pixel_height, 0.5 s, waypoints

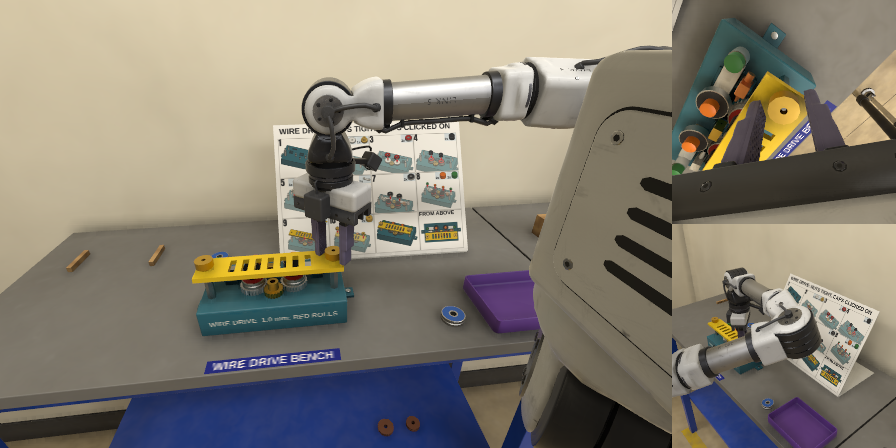R -9 289 445, 0 100 1, 82 0 -58, 38. Base. Camera 412, -1 47 88, 100 1 0

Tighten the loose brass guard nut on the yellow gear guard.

R331241141500500500536 B500500500
